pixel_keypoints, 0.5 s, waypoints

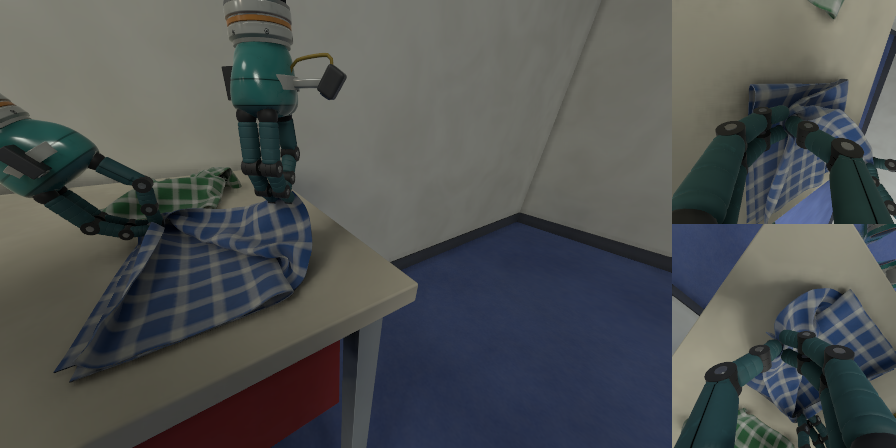R -71 -43 288, 0 88 47, -22 46 -86, 0, tips 0 -11 146, 12 3 146, -12 4 147. L -273 -2 323, 48 63 61, 73 -68 12, 0, tips 0 10 145, 12 -3 147, -12 -3 146. Base. Head 0 26. Camera 976, 0 -90 -44

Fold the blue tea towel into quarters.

R354199157411425278397436275t500512495i500494497m500490496 L201387497t500489495i500509496m500508496 B500500500
